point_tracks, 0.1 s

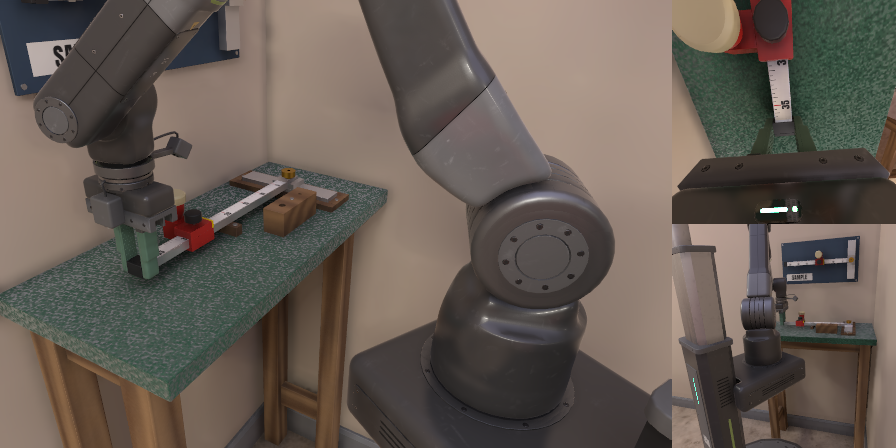R -267 55 666, -5 89 45, 89 25 -39, 27. Base. Camera 1241, 5 -89 -45
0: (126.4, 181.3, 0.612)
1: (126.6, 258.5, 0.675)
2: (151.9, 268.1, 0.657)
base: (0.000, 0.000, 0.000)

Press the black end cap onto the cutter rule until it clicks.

0: (129.4, 180.3, 0.616)
1: (132.3, 258.2, 0.677)
2: (151.6, 265.4, 0.663)
